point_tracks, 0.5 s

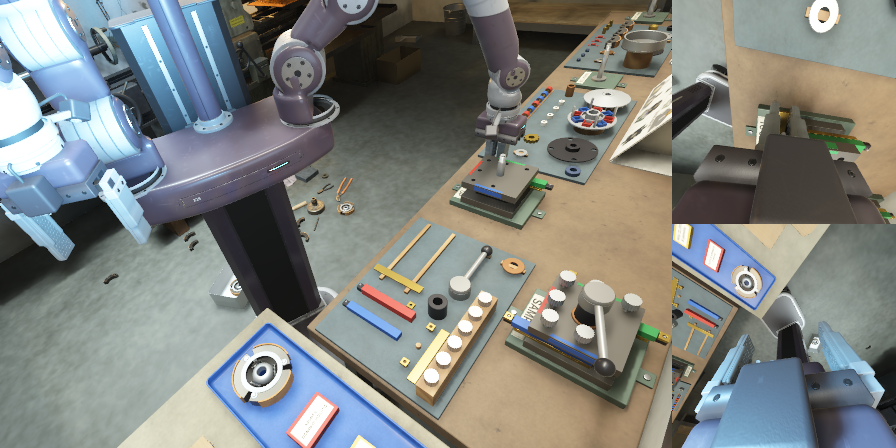R -298 18 478, 16 73 67, -98 20 2, 94. L 387 -150 915, 16 73 67, 74 36 -57, 15. Base. Camera 613, -16 -73 -67
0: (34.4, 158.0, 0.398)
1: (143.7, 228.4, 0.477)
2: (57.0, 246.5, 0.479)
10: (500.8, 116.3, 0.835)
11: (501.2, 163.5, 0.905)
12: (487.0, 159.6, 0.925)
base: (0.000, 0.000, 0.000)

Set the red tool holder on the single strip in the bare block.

0: (34.3, 158.1, 0.398)
1: (143.7, 228.4, 0.477)
2: (57.1, 246.5, 0.479)
10: (501.1, 113.8, 0.832)
11: (503.7, 162.0, 0.899)
12: (485.1, 156.9, 0.925)
